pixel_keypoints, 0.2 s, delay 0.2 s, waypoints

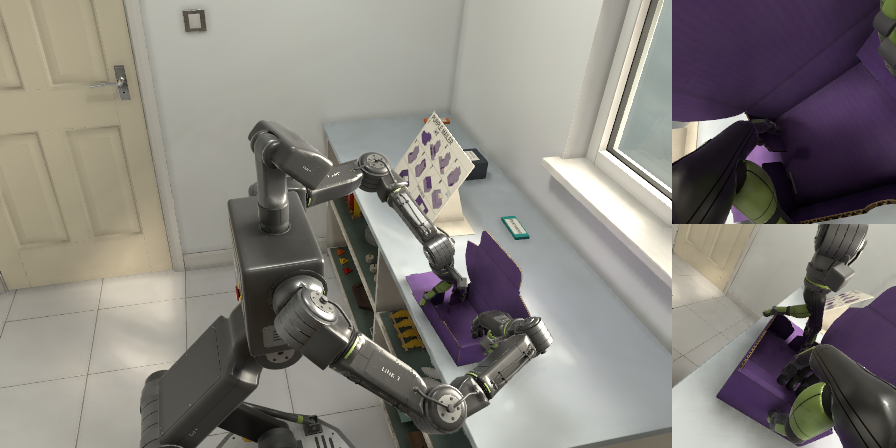R 371 302 1498, -9 67 73, -29 -72 63, 33, tips 15 24 124, 21 71 125, 4 72 125, -12 69 122, -28 71 109. L 295 219 1655, -31 77 56, -84 5 -54, 96, tips 15 23 117, 25 -117 118, 2 -117 119, -12 -117 116, -28 -112 97. Base. Camera 1905, 1 -83 -56

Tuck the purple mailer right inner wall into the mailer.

R655636508646687506640672499t500506499i500496499m500496499r500497500l500496500 L621572501587620501617613502t500500500i480508501m514503500r500500500l499498498 B500500500
